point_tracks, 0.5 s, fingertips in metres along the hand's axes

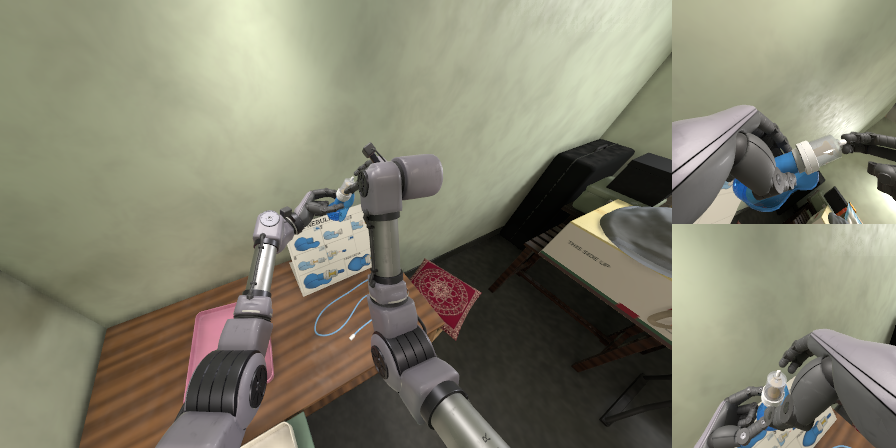R 48 -109 585, -63 26 73, 45 -65 61, 58, tips 15 10 124, 24 83 125, 5 84 125, -11 40 66, -27 37 59. L 7 -72 670, 99 -11 13, 17 74 -65, 22, tips 11 -25 124, 22 -61 125, 5 -62 124, -12 -44 56, -28 -40 51. Base. Head -13 44. Camera 866, 0 -72 -70
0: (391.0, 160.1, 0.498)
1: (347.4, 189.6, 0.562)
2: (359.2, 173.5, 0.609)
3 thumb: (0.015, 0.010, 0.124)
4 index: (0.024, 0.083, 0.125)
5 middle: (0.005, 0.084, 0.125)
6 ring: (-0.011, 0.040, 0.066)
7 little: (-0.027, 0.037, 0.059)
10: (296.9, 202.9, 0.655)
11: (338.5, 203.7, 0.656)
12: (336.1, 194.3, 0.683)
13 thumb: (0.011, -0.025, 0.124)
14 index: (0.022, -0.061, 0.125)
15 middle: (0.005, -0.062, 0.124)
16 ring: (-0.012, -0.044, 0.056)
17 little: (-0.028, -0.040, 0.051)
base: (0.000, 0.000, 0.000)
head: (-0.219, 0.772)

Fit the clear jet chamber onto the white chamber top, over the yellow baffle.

0: (381.4, 166.3, 0.532)
1: (359.0, 209.4, 0.596)
2: (353.9, 187.8, 0.639)
6 ring: (-0.012, 0.040, 0.066)
10: (297.3, 188.5, 0.619)
11: (333.1, 205.0, 0.675)
12: (333.7, 197.0, 0.684)
13 thumb: (0.014, -0.046, 0.119)
14 index: (0.021, -0.050, 0.121)
15 middle: (0.005, -0.054, 0.121)
16 ring: (-0.012, -0.043, 0.056)
17 little: (-0.027, -0.039, 0.051)
head: (-0.217, 0.773)
